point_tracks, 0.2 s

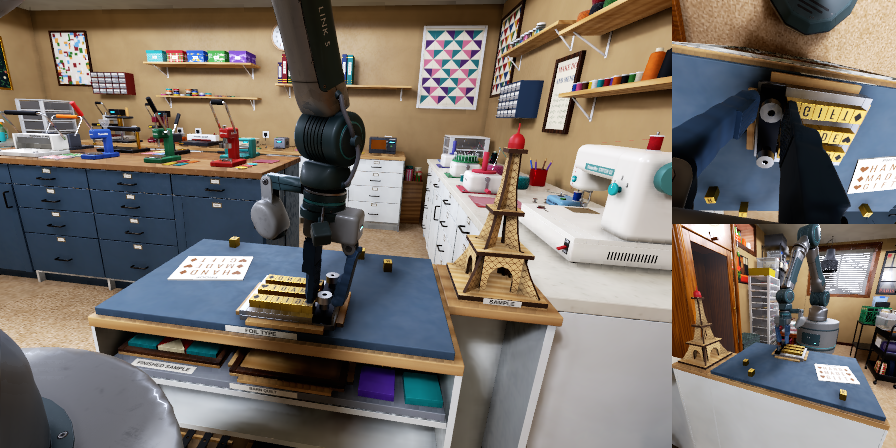R -32 112 559, -10 94 32, -95 -18 25, 29. Base. Camera 340, 3 -95 -30
0: (321.5, 222.7, 0.521)
1: (329.6, 295.7, 0.553)
2: (301.3, 288.7, 0.565)
base: (0.000, 0.000, 0.000)

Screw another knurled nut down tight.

0: (321.2, 223.3, 0.518)
1: (329.9, 294.2, 0.558)
2: (299.7, 294.7, 0.547)
